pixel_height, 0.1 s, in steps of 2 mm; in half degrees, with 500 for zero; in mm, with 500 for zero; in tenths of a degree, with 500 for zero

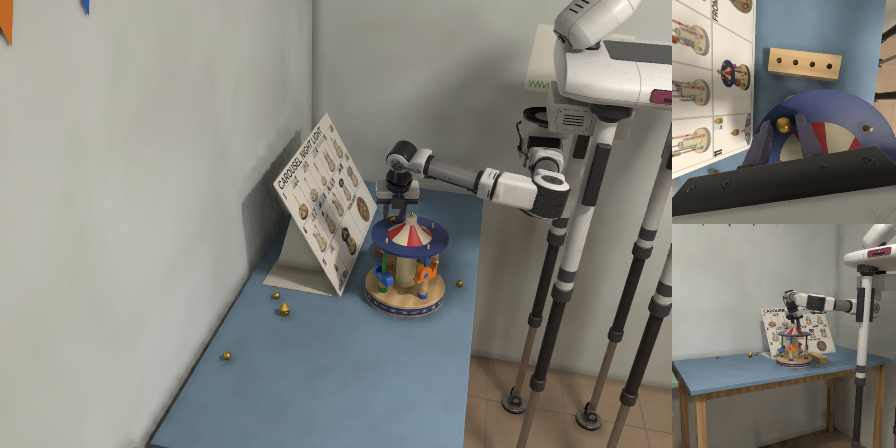R 183 896 1559, -1 95 31, 100 0 3, 33. Base. Camera 1912, 1 51 86, 100 -3 0

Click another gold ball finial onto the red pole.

R392212513500500500510 B500500500
